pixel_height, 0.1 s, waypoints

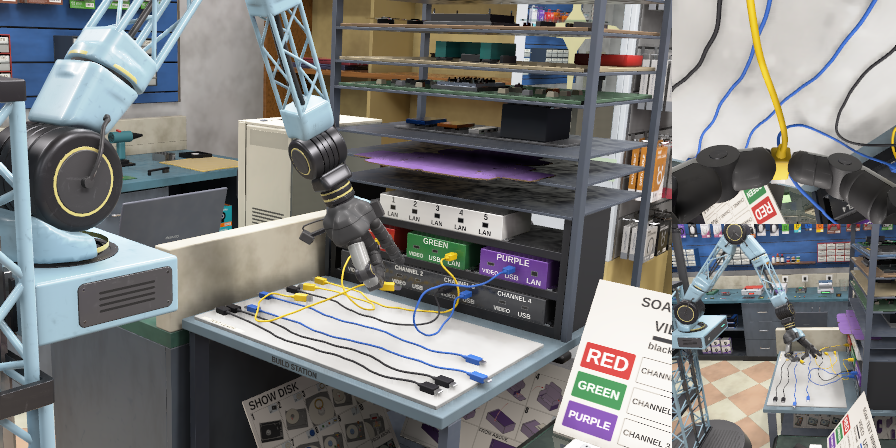R 98 451 1468, 45 89 3, 15 -10 98, 8, tips 0 -18 158, 30 95 176, 0 13 160, -30 103 174. Base. Camera 579, 1 23 97, 100 -3 0

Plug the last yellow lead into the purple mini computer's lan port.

R382255179500501500492t500506497i500500500m500489493r500505496 B500500500
